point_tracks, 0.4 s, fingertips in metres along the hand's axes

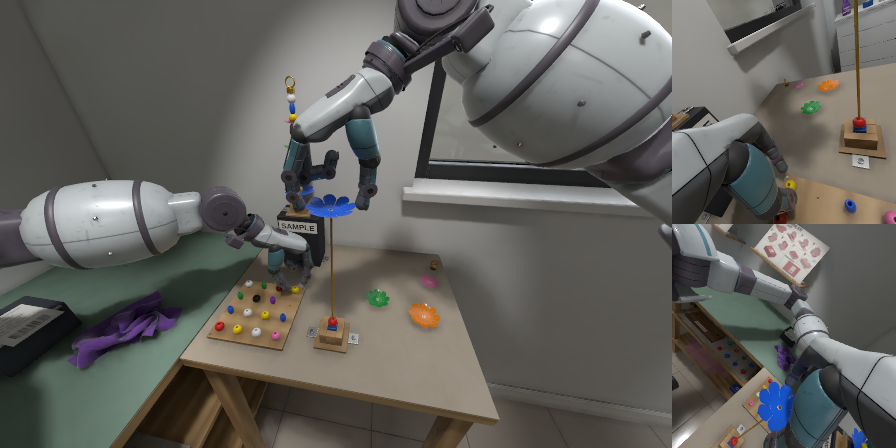R -10 -37 335, -2 87 50, -100 3 -8, 50, tips 21 8 153, 21 104 154, 9 54 86. L -107 148 582, 7 92 39, -86 25 -44, 13, tips 21 -34 153, 23 -82 155, 9 -54 93. Base. Head 10 30. Camera 1266, 0 -87 -50
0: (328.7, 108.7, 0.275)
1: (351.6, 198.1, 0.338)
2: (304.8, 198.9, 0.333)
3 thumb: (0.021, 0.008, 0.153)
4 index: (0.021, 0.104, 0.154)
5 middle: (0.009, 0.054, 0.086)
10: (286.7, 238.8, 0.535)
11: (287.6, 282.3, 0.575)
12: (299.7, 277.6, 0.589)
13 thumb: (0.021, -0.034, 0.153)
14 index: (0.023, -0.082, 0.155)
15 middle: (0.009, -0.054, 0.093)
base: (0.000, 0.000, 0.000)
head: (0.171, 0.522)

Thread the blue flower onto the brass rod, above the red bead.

0: (329.3, 112.0, 0.277)
1: (347.0, 200.5, 0.339)
2: (310.4, 201.2, 0.335)
3 thumb: (0.021, 0.011, 0.153)
4 index: (0.021, 0.100, 0.154)
10: (286.7, 238.8, 0.536)
11: (287.6, 282.3, 0.575)
12: (299.5, 277.7, 0.589)
13 thumb: (0.022, -0.034, 0.153)
15 middle: (0.009, -0.054, 0.092)
